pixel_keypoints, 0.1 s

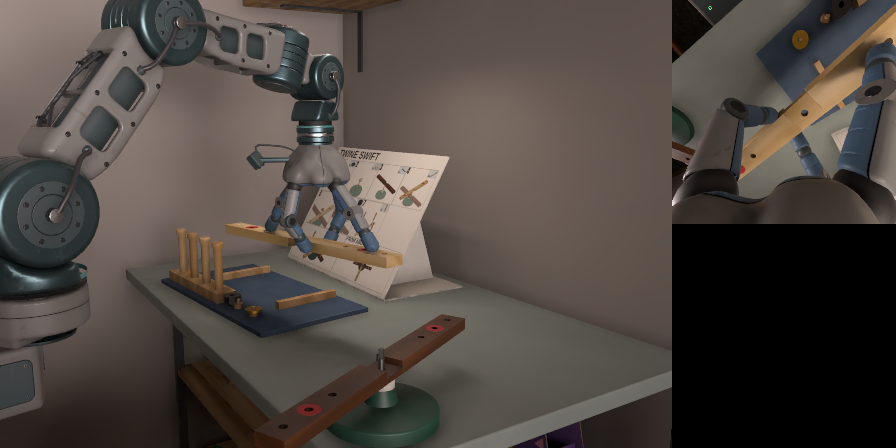R -31 29 1037, 1 98 18, 72 -13 68, 29, tips 0 -24 155, 120 0 141, 0 24 156, -121 0 141. Camera 353, -1 -98 -17

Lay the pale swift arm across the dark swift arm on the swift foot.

R497407441491526446506521439t500530481i494500504m500455465r507500505
